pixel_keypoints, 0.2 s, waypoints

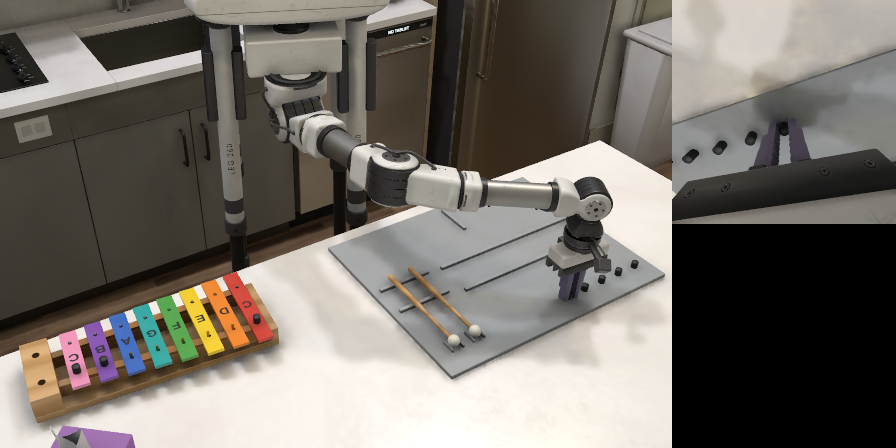R 465 137 1540, 0 82 58, -90 24 -35, 13. Base. Camera 1041, 0 -81 -59

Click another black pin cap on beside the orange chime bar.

R742522495735592494727596497 B500500500
